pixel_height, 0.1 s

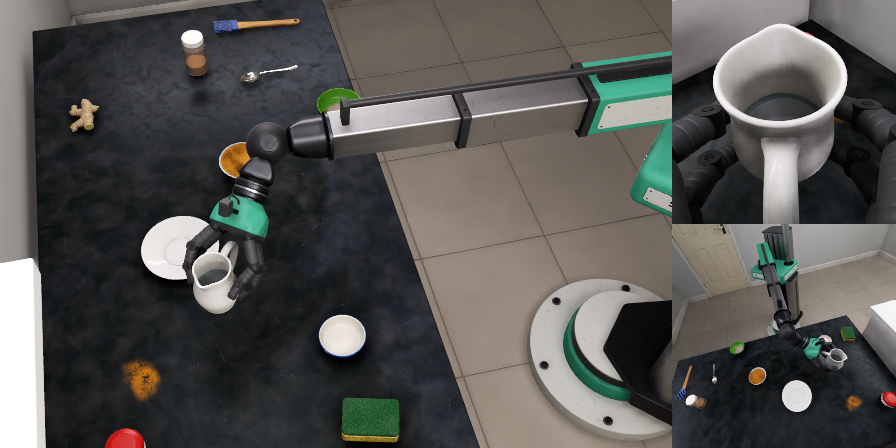R -181 1147 725, -33 53 -78, -92 0 39, 57, tips 19 -37 146, 18 36 146, -18 37 146, -18 -38 146. Camera 1320, 1 80 60, 100 -1 0

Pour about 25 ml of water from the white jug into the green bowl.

R232261169503508499485t500530491i500457483m500457484r500544484
